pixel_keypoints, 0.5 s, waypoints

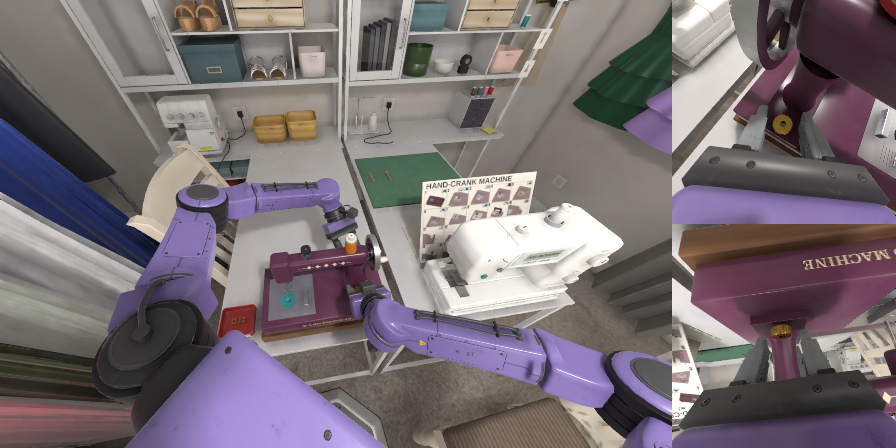R 65 183 634, -17 -5 99, -97 18 -15, 45. L 48 99 714, 37 92 12, -85 39 -36, 45. Base. Camera 720, 0 -68 -74

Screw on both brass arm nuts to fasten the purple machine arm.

R548613523526592504520597508 L492501482512548510515542492 B500500500
